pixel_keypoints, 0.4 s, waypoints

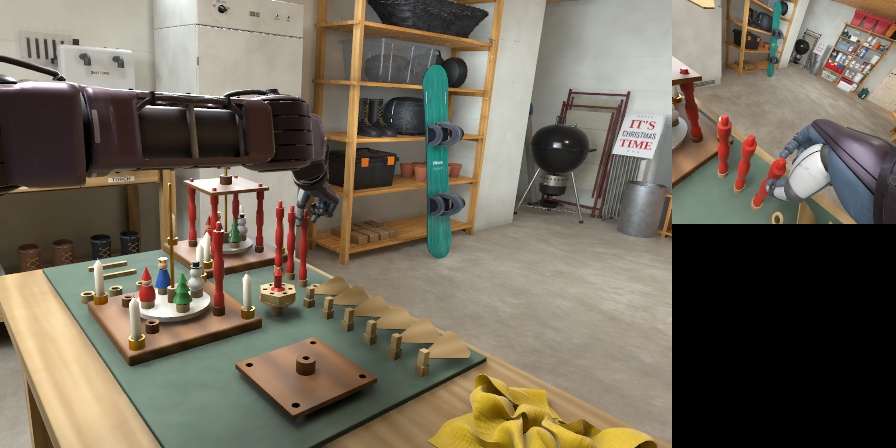R -59 -9 1032, -31 83 46, 65 -17 75, 18, tips 12 18 105, 13 61 106, 5 37 62, -8 34 56, -18 33 50. Base. Camera 422, 6 -96 -26

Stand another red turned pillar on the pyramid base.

R488415500466493505475491496t500509500i500489500m500500499r500500500l501500498 B500500500
